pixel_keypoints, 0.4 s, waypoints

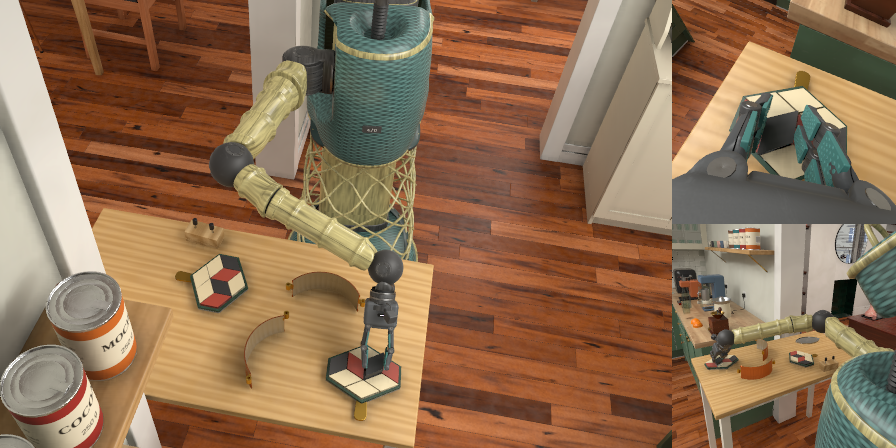R 99 335 1725, -10 99 8, -99 -10 3, 41. Camera 2456, 5 -66 -75

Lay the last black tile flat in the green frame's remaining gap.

R543628500542700500533698500
